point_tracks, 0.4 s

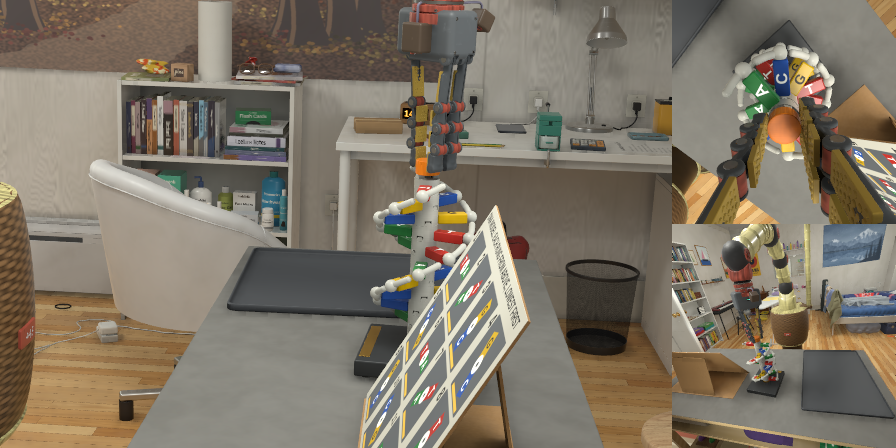R 119 -90 1416, -4 97 23, 68 20 -71, 28. Camera 527, 3 -97 -24
0: (434.6, 56.3, 1.387)
1: (415.5, 149.0, 1.432)
2: (443.2, 154.7, 1.399)

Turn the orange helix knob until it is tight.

0: (434.8, 55.9, 1.389)
1: (408.7, 147.1, 1.444)
2: (450.9, 155.8, 1.392)
